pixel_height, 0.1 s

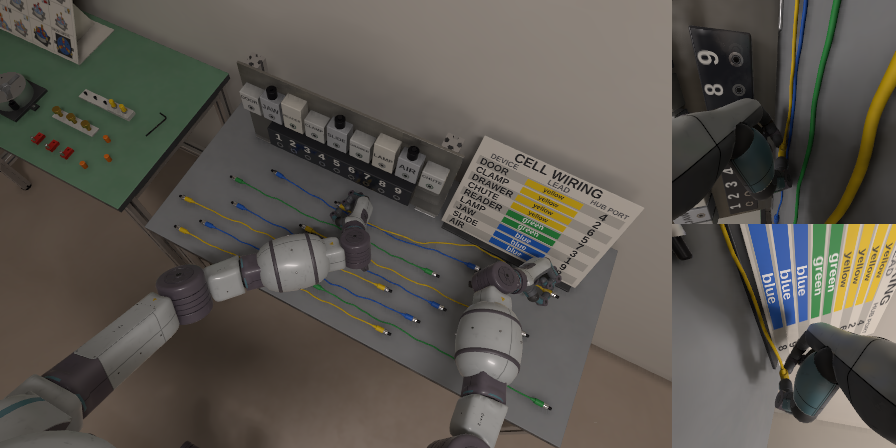R 591 1232 362, 68 61 -41, 57 -8 82, 2, tips 23 42 133, 27 72 135, 9 56 78. L 11 1272 655, -56 61 56, -66 7 -75, 6, tips 21 -39 133, 26 -77 136, 9 -54 93. Base. Camera 1279, 0 91 42, 100 0 0

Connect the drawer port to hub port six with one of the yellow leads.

R551292046500500500498t500505499i501494497m500500501 L340205003500500500499t504500500i500500500m500500500 B500500500
